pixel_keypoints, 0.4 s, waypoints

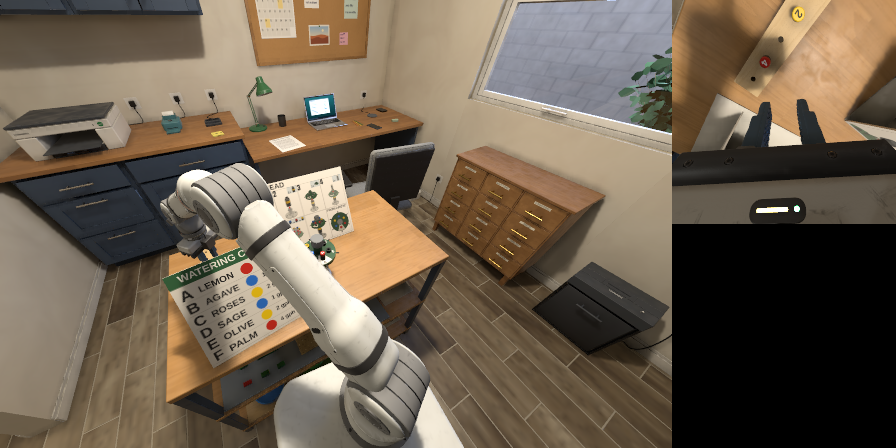R -429 118 766, -1 73 68, 32 -64 69, 28. Base. Camera 743, 0 -73 -68

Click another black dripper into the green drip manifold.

R354541555364582550373566548 B500500500
